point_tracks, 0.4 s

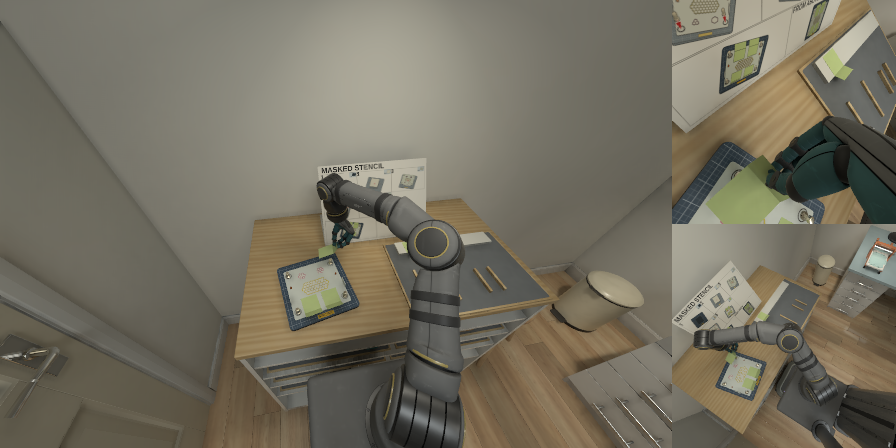R 1 66 749, -42 78 47, 89 25 38, 0, tips 13 35 104, 17 44 105, 3 43 105. Base. Camera 660, 0 -74 -68
0: (351.5, 214.1, 0.692)
1: (332.6, 242.0, 0.745)
2: (337.9, 243.3, 0.752)
3: (0.013, 0.035, 0.104)
4: (0.017, 0.044, 0.105)
5: (0.003, 0.043, 0.105)
base: (0.000, 0.000, 0.000)

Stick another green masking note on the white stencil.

0: (339.8, 212.1, 0.719)
1: (325.8, 244.6, 0.749)
2: (330.2, 244.3, 0.763)
3: (0.013, 0.039, 0.103)
4: (0.017, 0.040, 0.103)
5: (0.004, 0.041, 0.104)
